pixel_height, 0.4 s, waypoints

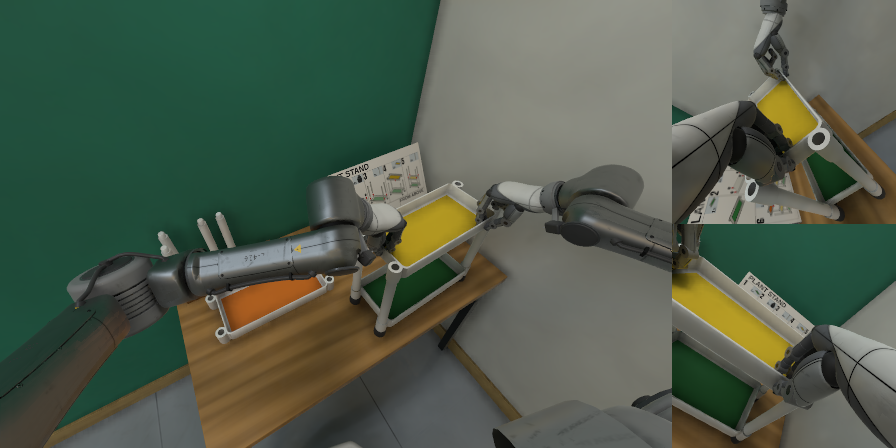R 358 481 481, -7 98 16, -54 -18 82, 0, tips 17 44 133, 28 57 135, 7 57 135, -11 46 60. L 100 480 400, 3 99 14, -84 10 -53, 0, tips 17 -43 133, 26 -56 135, 7 -56 135, -11 -46 60. Base. Head -15 45. Camera 770, 0 71 70, 100 0 0

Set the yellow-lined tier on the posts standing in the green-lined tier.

R485223284499500500500t500499500i502501500m500501500r500499500 L381248288500500500500t500501500i500499500m500499500r500501501 B500500500
